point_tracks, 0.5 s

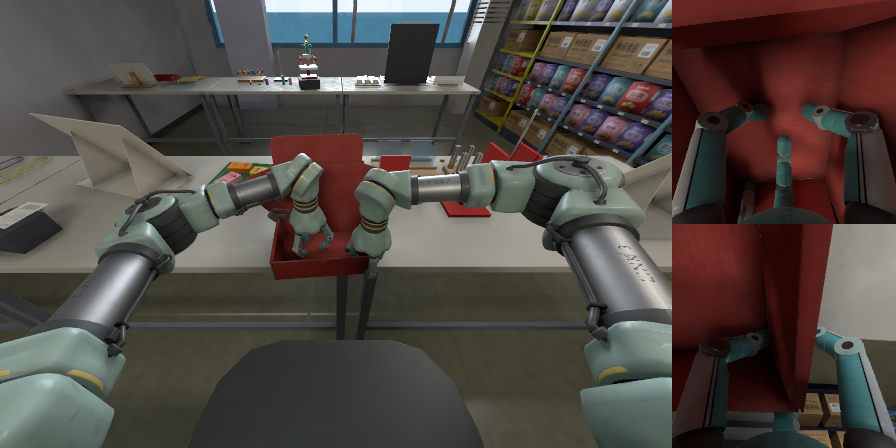R 83 112 601, 0 73 68, 90 29 -32, 29, tips 0 -24 144, 21 11 145, -18 8 144. L -74 64 657, 0 72 69, -49 -60 63, 43, tips 0 32 145, 25 -14 144, -25 -14 144. Base. Head 0 42. Camera 507, 0 -74 -68
0: (371.0, 233.1, 0.520)
1: (357.6, 261.4, 0.609)
2: (374.9, 267.8, 0.593)
3: (0.000, -0.024, 0.144)
4: (0.021, 0.011, 0.145)
5: (-0.018, 0.008, 0.144)
10: (306.2, 214.2, 0.574)
11: (305.5, 237.9, 0.677)
12: (314.5, 252.2, 0.637)
13: (0.000, 0.032, 0.145)
14: (0.025, -0.014, 0.144)
15: (-0.025, -0.014, 0.144)
base: (0.000, 0.000, 0.000)
head: (0.000, 0.742)

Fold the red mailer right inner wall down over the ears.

0: (375.3, 232.9, 0.522)
1: (366.7, 263.1, 0.607)
2: (373.8, 265.6, 0.600)
3: (0.000, 0.001, 0.132)
4: (-0.011, -0.007, 0.123)
5: (0.013, -0.005, 0.123)
10: (306.5, 218.3, 0.583)
11: (305.1, 240.7, 0.688)
12: (315.3, 257.1, 0.641)
13: (0.000, 0.035, 0.146)
14: (0.030, -0.017, 0.146)
15: (-0.029, -0.017, 0.146)
